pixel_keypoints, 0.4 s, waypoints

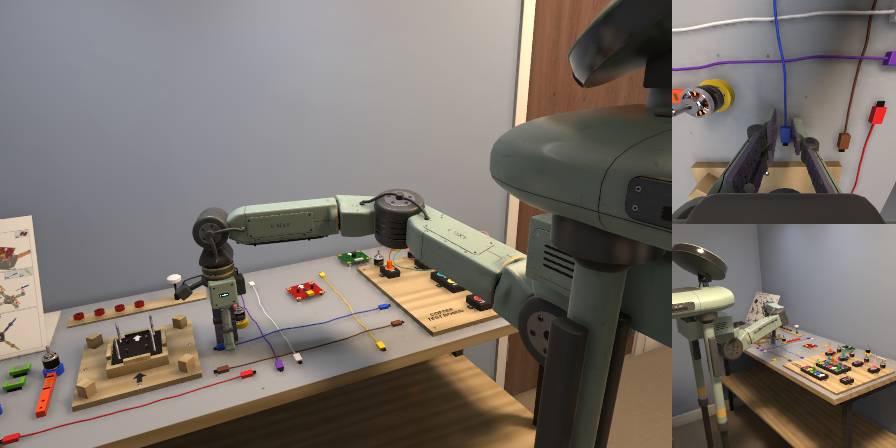R -227 241 965, 5 95 31, 37 27 -89, 19. Base. Camera 539, -5 -95 -31

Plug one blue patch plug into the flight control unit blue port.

R385593500390665496393675504 B500500500
